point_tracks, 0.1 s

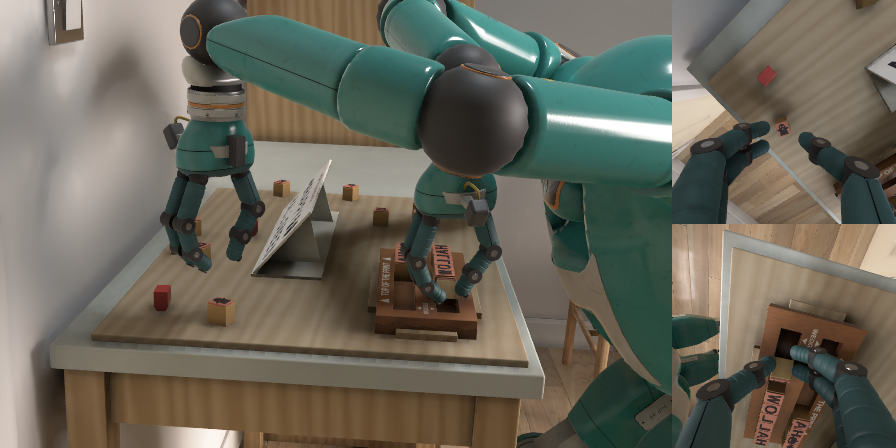R 127 69 971, -2 92 39, -98 7 -21, 16, tips 0 -17 145, 12 15 146, -12 16 147. L -131 29 939, -4 96 27, 72 -16 67, 31, tips 0 25 146, 12 -23 146, -12 -23 146. Base. Camera 382, 3 -96 -28
0: (455.5, 183.8, 0.924)
1: (462.4, 282.7, 0.974)
2: (432.5, 285.2, 0.967)
3: (0.000, -0.017, 0.145)
4: (0.012, 0.015, 0.146)
5: (-0.012, 0.016, 0.147)
10: (215.1, 141.3, 0.906)
11: (233.8, 245.8, 0.956)
12: (195.7, 254.4, 0.922)
13: (0.000, 0.025, 0.146)
14: (0.012, -0.023, 0.146)
15: (-0.012, -0.023, 0.146)
base: (0.000, 0.000, 0.000)

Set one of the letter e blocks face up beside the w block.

0: (455.0, 184.3, 0.929)
1: (461.0, 285.2, 0.973)
2: (434.1, 287.3, 0.966)
3: (0.000, -0.016, 0.145)
4: (0.012, 0.014, 0.146)
5: (-0.012, 0.013, 0.146)
10: (215.2, 141.1, 0.906)
11: (234.1, 245.6, 0.956)
12: (195.4, 254.3, 0.921)
